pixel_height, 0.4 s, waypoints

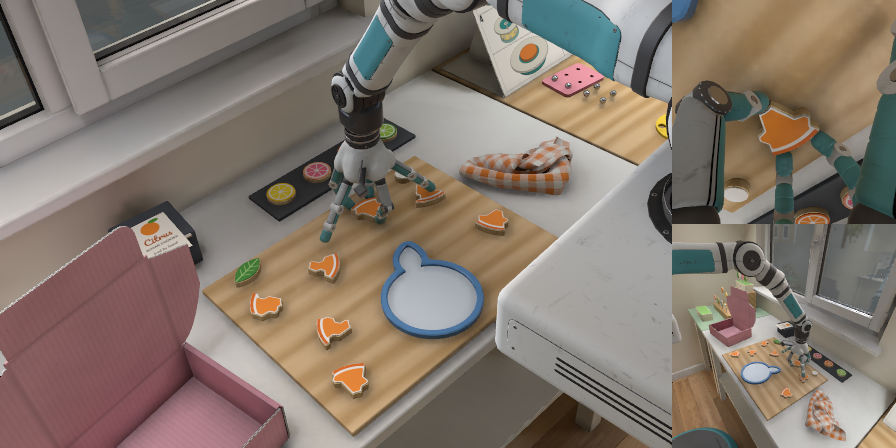R -28 897 1049, 0 100 0, -52 0 85, 55, tips 0 -36 147, 112 -36 130, 21 29 146, -21 29 146, -112 -36 130. Base. Camera 926, -6 66 75, 100 10 0

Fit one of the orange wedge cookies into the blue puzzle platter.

R368205030500500500481t500509497i496501504m496494498r504493498l504501503 B500500500
